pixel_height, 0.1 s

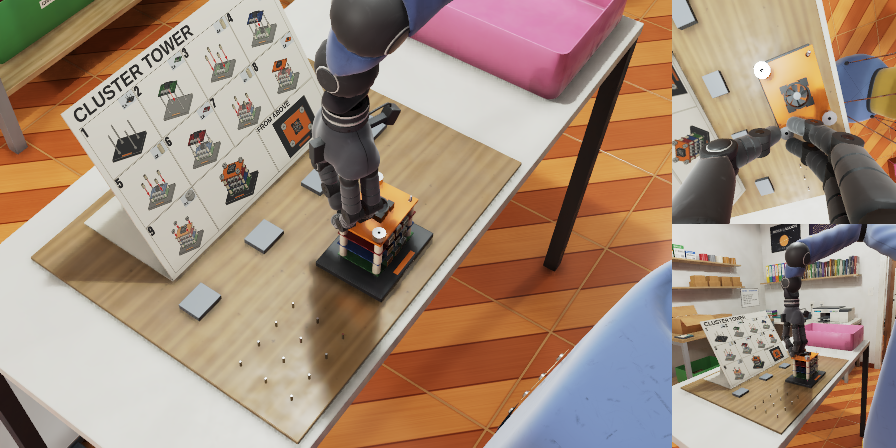R 9 948 787, -1 100 1, 52 2 -85, 5, tips 0 -15 176, 15 13 178, -15 13 179. Camera 1088, 0 78 62, 100 0 0

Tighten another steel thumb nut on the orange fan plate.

R342205139500551499496t500503499i500501500m500497498
